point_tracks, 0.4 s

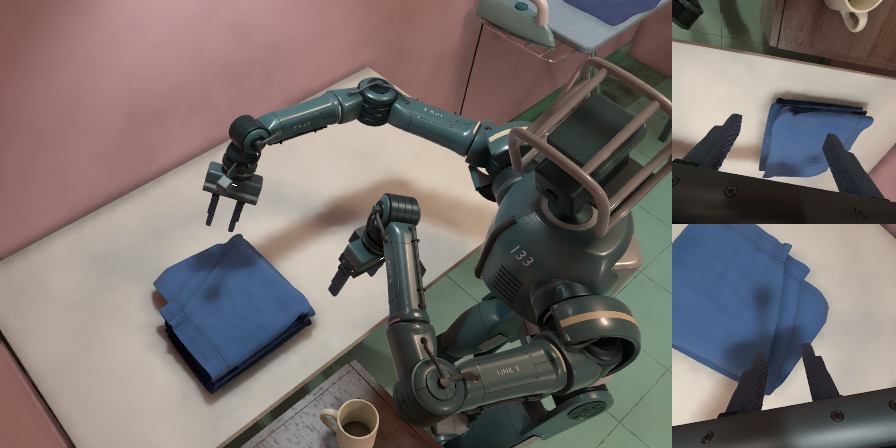R -239 -4 1403, -34 81 48, -94 -28 -20, 36. L 33 104 1277, -33 58 74, -73 33 -59, 87. Base. Camera 2107, 3 -64 -77
0: (235.5, 172.3, 1.346)
1: (233.2, 224.8, 1.409)
2: (206.8, 217.3, 1.398)
10: (376.4, 242.2, 1.189)
11: (331.8, 288.9, 1.246)
12: (372.3, 267.4, 1.309)
base: (0.000, 0.000, 0.000)

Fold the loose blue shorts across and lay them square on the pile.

0: (227.2, 192.7, 1.336)
1: (220.4, 248.2, 1.383)
2: (195.4, 236.7, 1.382)
10: (384.5, 252.6, 1.170)
11: (335.8, 298.4, 1.228)
12: (381.1, 273.1, 1.296)
